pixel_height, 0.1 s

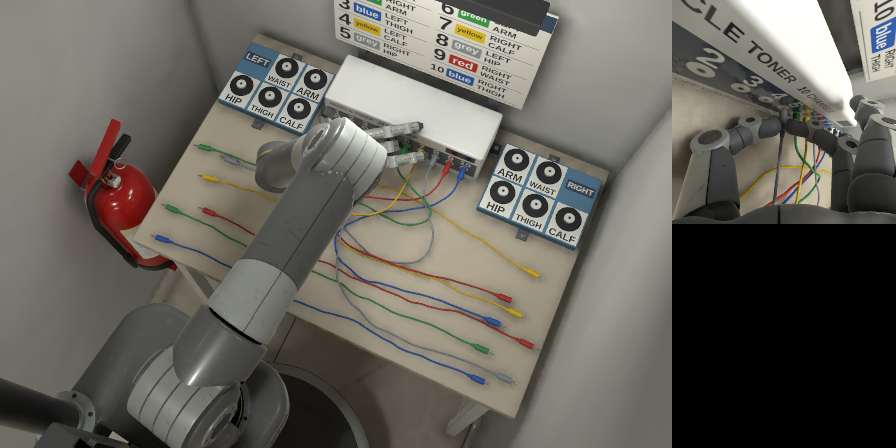R 69 1421 725, 78 48 39, 60 -76 -27, 4, tips 0 -16 159, 30 94 176, 0 11 161, -30 95 176. Base. Camera 1470, -3 93 36, 100 3 0

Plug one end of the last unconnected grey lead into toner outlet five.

R386146049500500500508t500495500m500505500r500500500 B500500500
